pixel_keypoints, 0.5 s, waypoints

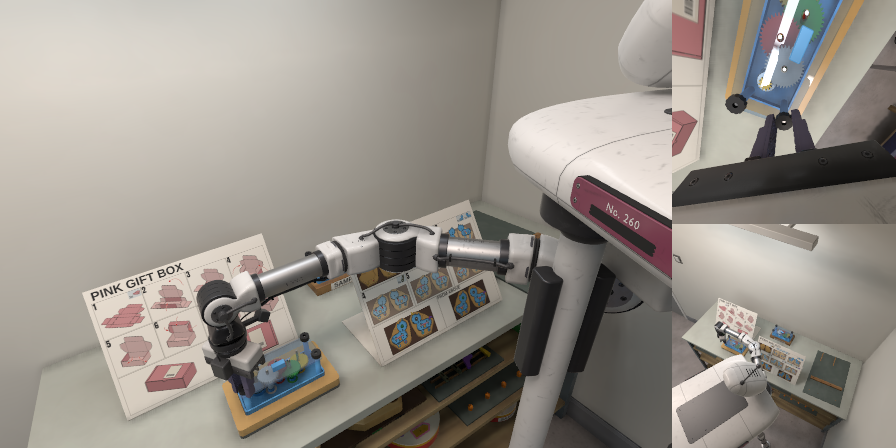R -190 337 769, 9 88 47, 91 13 -41, 22. Base. Camera 730, -9 -88 -46

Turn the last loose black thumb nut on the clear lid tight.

R394674495396733498416744492
